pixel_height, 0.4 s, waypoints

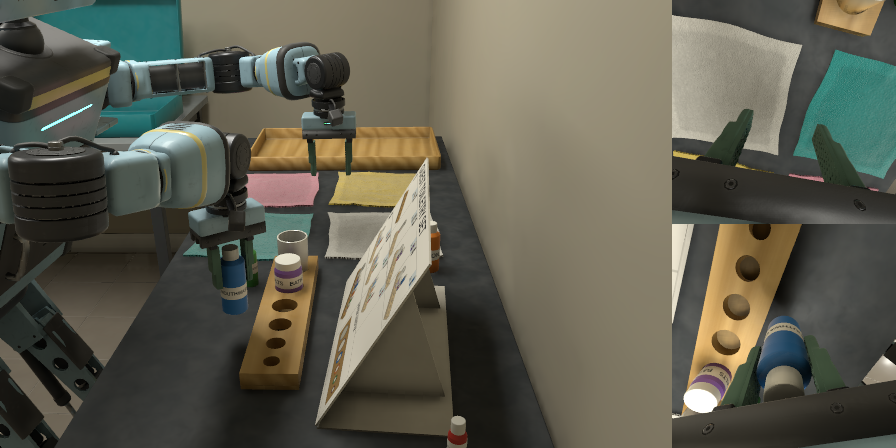R -182 499 937, -1 100 0, -84 -1 -55, 43. L -21 446 1317, 1 100 -1, -100 1 5, 63. Base. Camera 624, -1 40 92, 100 2 0

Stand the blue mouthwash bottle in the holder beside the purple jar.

R272263120500500499496 L330168178 B500500500
